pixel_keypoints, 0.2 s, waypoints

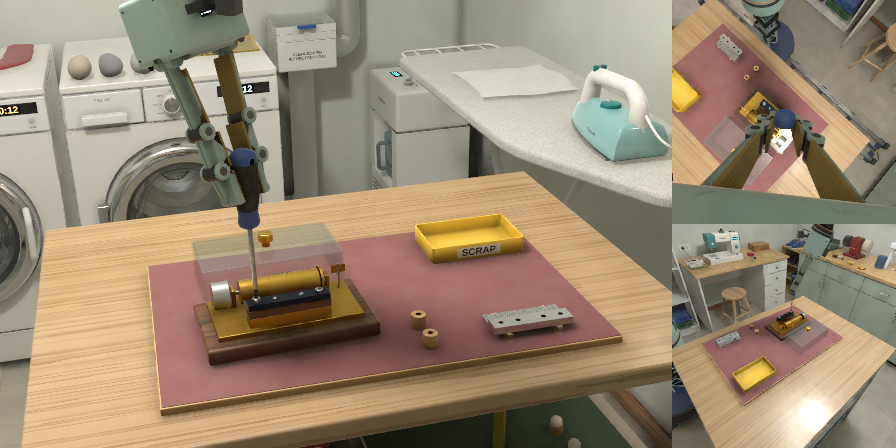R -117 -53 1129, 30 93 21, -64 36 -67, 30. Camera 652, -3 -91 -41

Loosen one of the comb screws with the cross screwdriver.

R372294500411430491398438509
